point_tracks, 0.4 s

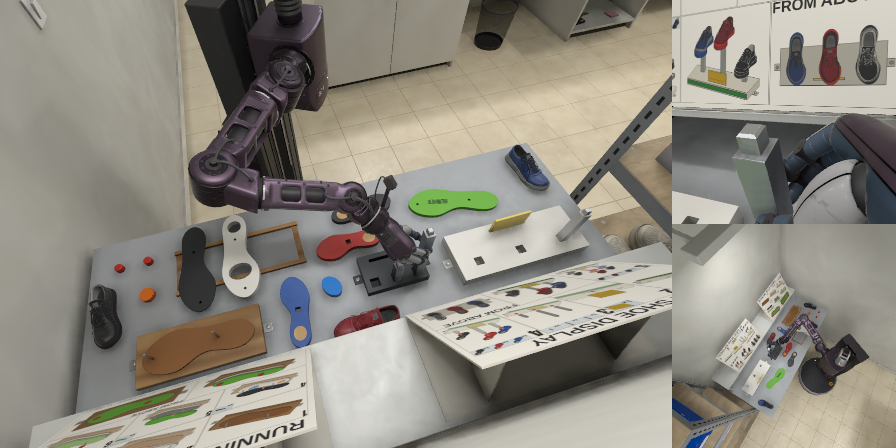R 193 47 774, 76 16 63, 27 81 -53, 16, tips 13 25 105, 18 53 105, 3 54 106, -10 47 102, -23 49 92. Base. Camera 1640, -4 -54 -84
0: (386.5, 236.9, 0.698)
1: (419.8, 237.4, 0.783)
2: (426.4, 251.2, 0.764)
3: (0.013, 0.025, 0.105)
4: (0.018, 0.053, 0.105)
5: (0.003, 0.054, 0.106)
6: (-0.010, 0.047, 0.102)
7: (-0.023, 0.049, 0.092)
base: (0.000, 0.000, 0.000)

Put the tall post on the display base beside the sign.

0: (411.3, 221.7, 0.649)
1: (445.2, 226.9, 0.731)
2: (449.8, 235.4, 0.720)
3: (0.014, 0.034, 0.102)
4: (0.017, 0.048, 0.104)
5: (0.003, 0.050, 0.104)
6: (-0.010, 0.048, 0.102)
7: (-0.023, 0.050, 0.092)
